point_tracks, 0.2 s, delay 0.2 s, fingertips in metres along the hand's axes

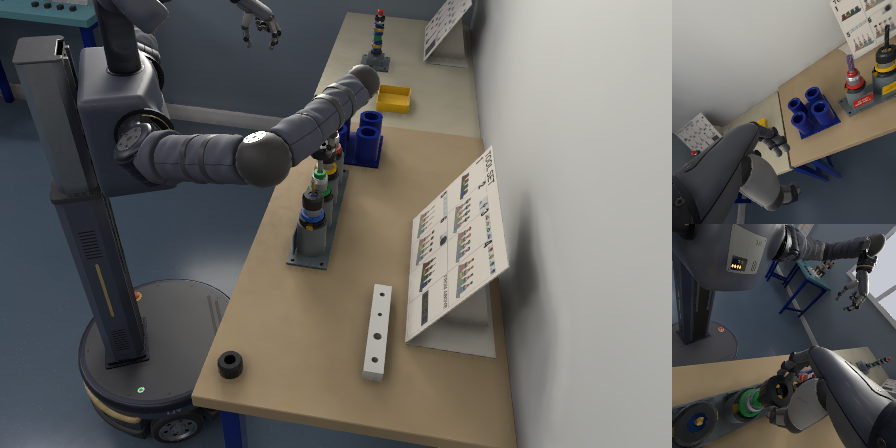R -34 -189 1283, -6 76 64, -62 -53 58, 43, tips 16 16 125, 24 74 125, 7 74 125, -10 43 56, -22 42 51. L -221 -528 1585, -6 76 65, -100 -1 -8, 46, tips 15 -16 124, 24 -77 125, 6 -78 125, -10 -40 66, -21 -39 59. Base. Camera 937, 6 -76 -65
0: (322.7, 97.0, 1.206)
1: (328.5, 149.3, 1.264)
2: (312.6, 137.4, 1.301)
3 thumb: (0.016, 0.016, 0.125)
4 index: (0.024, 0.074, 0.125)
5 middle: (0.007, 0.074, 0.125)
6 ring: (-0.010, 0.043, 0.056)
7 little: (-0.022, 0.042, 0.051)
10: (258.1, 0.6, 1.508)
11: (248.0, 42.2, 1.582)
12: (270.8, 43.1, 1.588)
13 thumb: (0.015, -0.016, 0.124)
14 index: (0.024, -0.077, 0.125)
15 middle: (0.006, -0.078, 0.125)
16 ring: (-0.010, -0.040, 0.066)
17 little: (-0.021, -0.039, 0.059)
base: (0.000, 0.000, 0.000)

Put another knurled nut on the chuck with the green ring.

0: (322.0, 112.5, 1.231)
1: (325.8, 161.6, 1.295)
2: (313.9, 152.4, 1.322)
3 thumb: (0.018, 0.041, 0.119)
4 index: (0.023, 0.062, 0.123)
5 middle: (0.006, 0.062, 0.122)
6 ring: (-0.011, 0.042, 0.056)
7 little: (-0.021, 0.042, 0.051)
10: (258.1, 0.6, 1.508)
11: (247.9, 42.2, 1.582)
12: (270.8, 43.1, 1.588)
